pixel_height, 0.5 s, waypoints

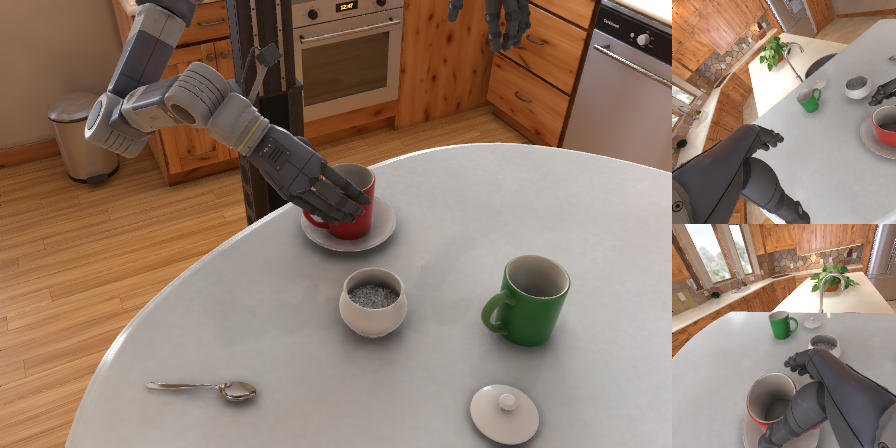R 1 537 733, 61 70 37, 51 0 -86, 96, tips 15 -11 123, 21 104 125, 4 105 125, -12 105 122, -27 100 104. L 204 366 883, 0 100 0, -44 0 90, 96, tips 15 12 123, 21 -106 124, 4 -106 125, -13 -107 122, -28 -104 102. Camera 640, -1 64 76, 100 1 0

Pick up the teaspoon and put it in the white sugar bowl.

R333171125500499500500t500500500i500501500m500500500r500501500l499502498 L475027273
